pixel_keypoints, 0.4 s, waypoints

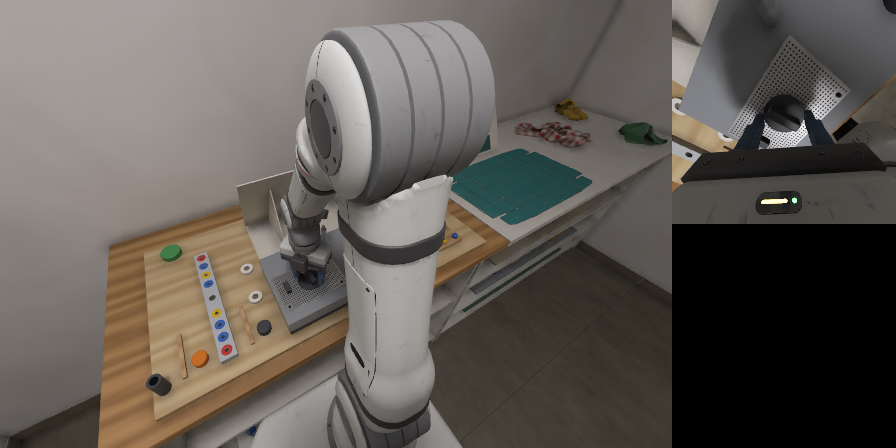R -69 132 688, 0 72 70, 95 23 -23, 57. Base. Camera 660, 0 -73 -69

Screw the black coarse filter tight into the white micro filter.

R469529500458585466485567533 B500500500
